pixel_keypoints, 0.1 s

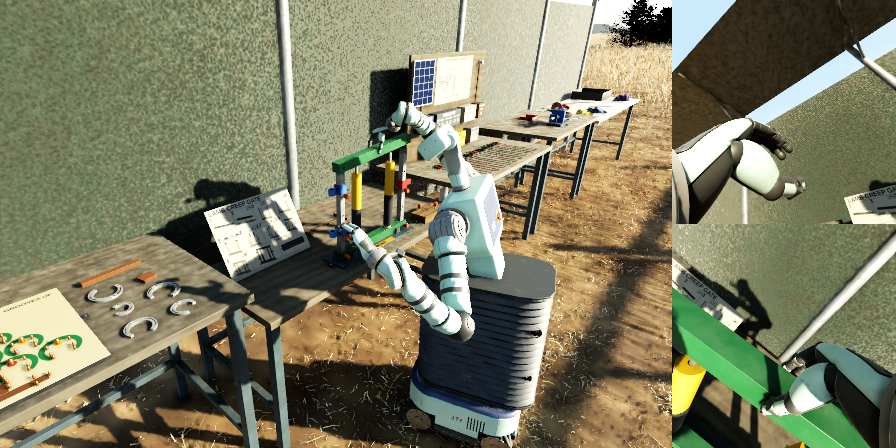R 165 -316 1758, -17 92 35, -73 -36 58, 34, tips 13 17 107, 18 64 108, 2 64 110. L 26 32 1219, -62 -10 78, 42 80 44, 33, tips 13 -17 104, 20 -62 105, 6 -62 105. Base. Camera 883, -2 -91 -41

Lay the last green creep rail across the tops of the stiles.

R544345501542390503535386498t503531492i499485497m501485496 L536523500512527501504502498t500500500i500501500 B500500500
